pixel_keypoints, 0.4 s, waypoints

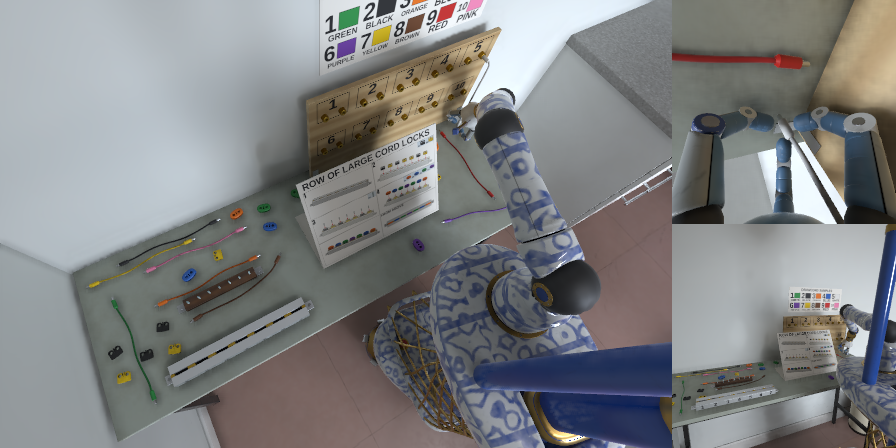R 440 -358 1268, -14 -3 99, -14 -99 -5, 25, tips 0 -21 133, 18 10 132, -18 10 132. Base. Camera 1016, 4 -41 -91

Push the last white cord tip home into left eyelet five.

R639336500622357500620342500t500506500i495497500m505497500 B500500500
